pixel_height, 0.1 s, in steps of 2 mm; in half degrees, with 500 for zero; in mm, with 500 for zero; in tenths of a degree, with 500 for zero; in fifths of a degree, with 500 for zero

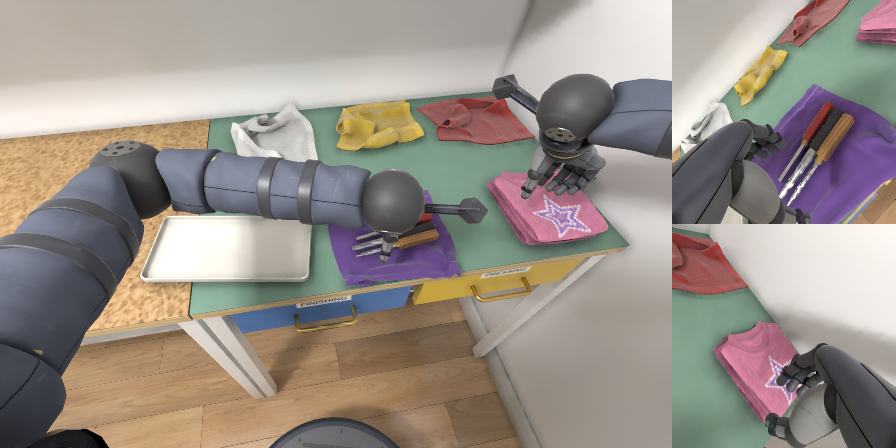R 354 408 403, 0 100 0, 85 0 53, 35, tips 15 22 124, 21 71 126, 4 72 125, -12 72 122, -27 74 109. L 87 468 346, 0 100 -1, -9 -1 -100, 79, tips 15 1 124, 21 -94 125, 4 -94 125, -12 -95 121, -28 -96 107. Base. Head 5 52. Camera 1344, 0 79 62, 100 0 0

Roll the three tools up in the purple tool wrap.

R546175473501492500501t500499500i500499500m500500500r500500500l500500500 L393226437501484500501t500501500i500500500m500500500r500500500l500500500 B500500500
